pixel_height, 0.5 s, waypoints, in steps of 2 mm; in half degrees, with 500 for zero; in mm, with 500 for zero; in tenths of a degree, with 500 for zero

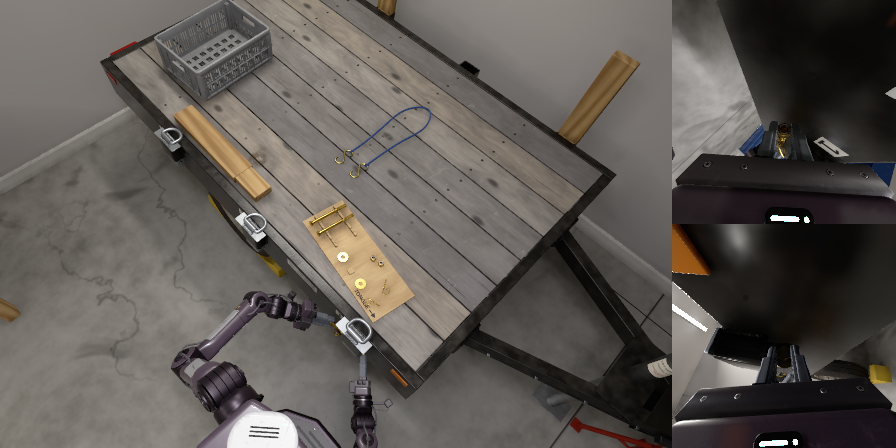R 158 1613 356, 2 -17 99, 18 97 17, 18. L 40 1609 484, 91 39 -11, 40 -83 37, 18. Base. Camera 2246, 3 88 48, 100 -4 0

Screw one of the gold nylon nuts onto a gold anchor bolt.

R362357318475500527482 L328321318544501453482 B500500500
